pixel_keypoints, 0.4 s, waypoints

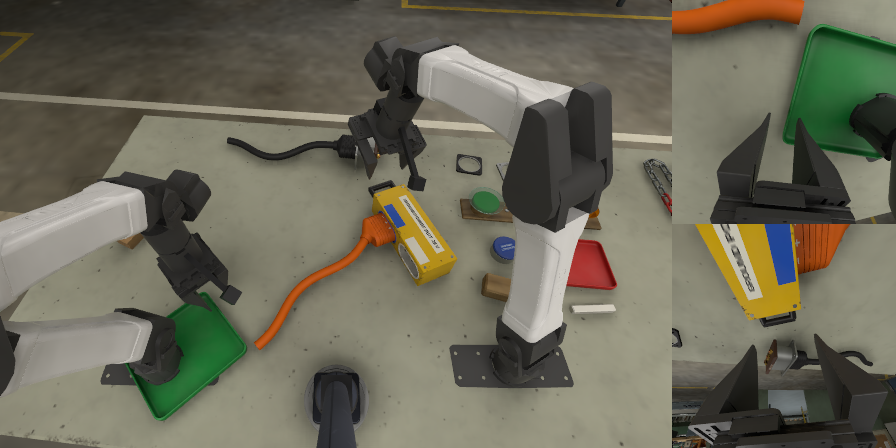R 105 -113 722, -15 33 93, -92 30 -25, 75. L -218 139 636, 6 62 78, -73 56 -39, 34. Camera 635, 0 -58 -82

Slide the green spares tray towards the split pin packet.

R568369500 L352563499
